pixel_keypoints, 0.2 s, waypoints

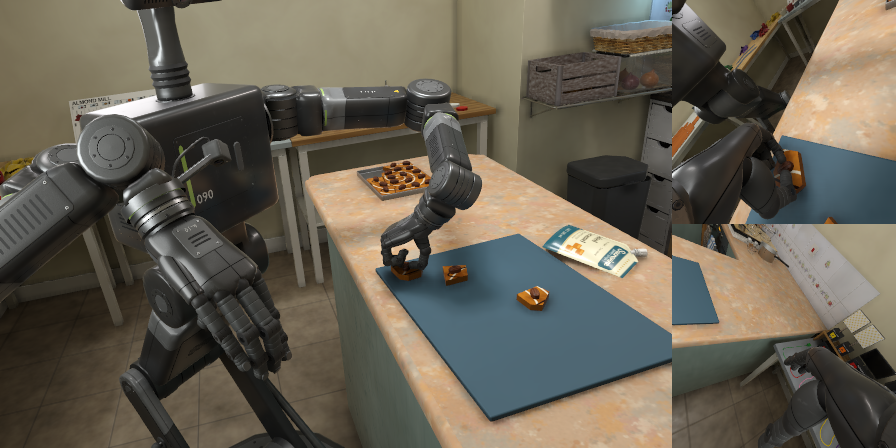R -103 119 546, 10 90 42, 79 18 -58, 96, tips 15 -12 123, 21 106 124, 4 106 125, -13 107 122, -28 104 102. L 139 92 1024, 10 90 42, 90 10 -43, 3, tips 18 -32 107, 19 -57 109, 7 -44 74, -10 -41 66, -22 -39 60. Base. Camera 1458, -10 -90 -42

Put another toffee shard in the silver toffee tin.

R381516500 L565486500572568501563565499t501497498i500504497m500500499r500500498l500500498 B500500500
